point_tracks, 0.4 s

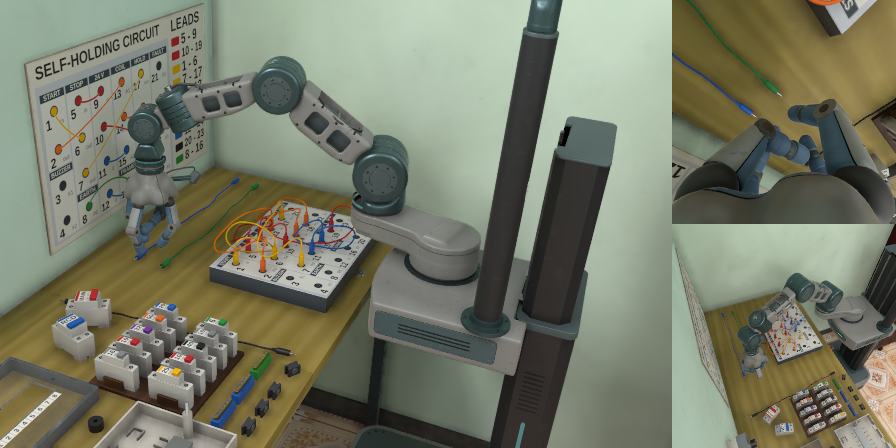R -402 30 1636, -7 90 43, -36 38 -85, 0, tips 0 28 121, 20 0 158, 0 45 157, -20 0 157. Base. Camera 870, 6 -88 -47
0: (149.7, 186.3, 1.585)
1: (154.5, 235.0, 1.645)
2: (149.3, 238.6, 1.628)
3: (0.000, 0.028, 0.121)
4: (0.020, 0.000, 0.158)
5: (0.000, 0.045, 0.157)
6: (-0.020, 0.000, 0.157)
base: (0.000, 0.000, 0.000)

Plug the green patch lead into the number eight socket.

0: (154.0, 186.0, 1.589)
1: (159.3, 233.2, 1.654)
2: (154.3, 237.1, 1.637)
4: (0.020, 0.000, 0.157)
5: (0.000, 0.046, 0.157)
